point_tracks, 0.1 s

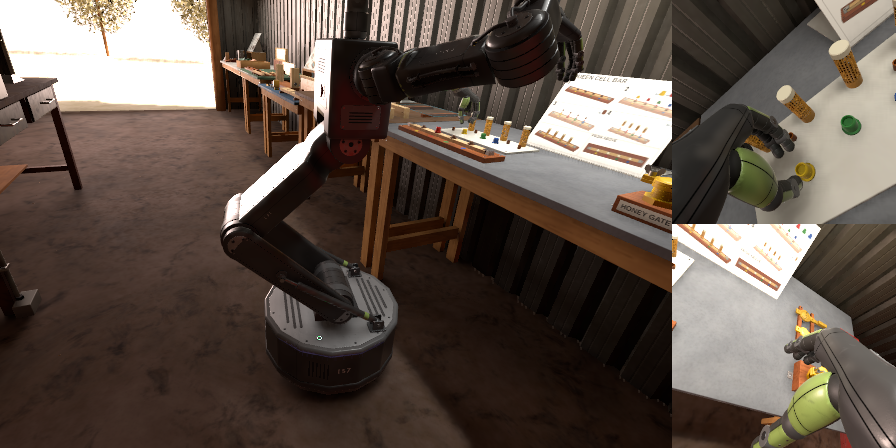R 481 -349 822, -5 89 45, 98 -4 20, 96, tips 15 -12 123, 21 106 124, 4 106 125, -13 107 122, -28 104 102. L 535 -424 1441, 0 88 47, -93 17 -32, 28, tips 15 -26 124, 23 -68 126, 6 -68 125, -10 -40 66, -21 -39 59. Base. Camera 1132, 5 -89 -45
0: (558.6, 14.0, 0.767)
1: (519.3, 72.5, 0.810)
2: (562.1, 74.6, 0.834)
3: (0.015, -0.012, 0.123)
4: (0.021, 0.106, 0.124)
5: (0.004, 0.106, 0.125)
6: (-0.013, 0.107, 0.122)
7: (-0.028, 0.104, 0.102)
10: (471.0, 88.3, 1.385)
11: (460.8, 119.9, 1.434)
12: (470.4, 119.0, 1.449)
13: (0.015, -0.026, 0.124)
14: (0.023, -0.068, 0.126)
15: (0.006, -0.068, 0.125)
16: (-0.010, -0.040, 0.066)
17: (-0.021, -0.039, 0.059)
base: (0.000, 0.000, 0.000)

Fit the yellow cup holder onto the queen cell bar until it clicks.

0: (558.6, 14.0, 0.767)
1: (519.2, 72.5, 0.810)
2: (562.0, 74.6, 0.834)
10: (470.5, 90.5, 1.388)
11: (460.4, 121.9, 1.437)
12: (470.0, 121.0, 1.452)
13: (0.015, -0.025, 0.124)
14: (0.023, -0.069, 0.126)
15: (0.007, -0.068, 0.125)
17: (-0.021, -0.038, 0.059)
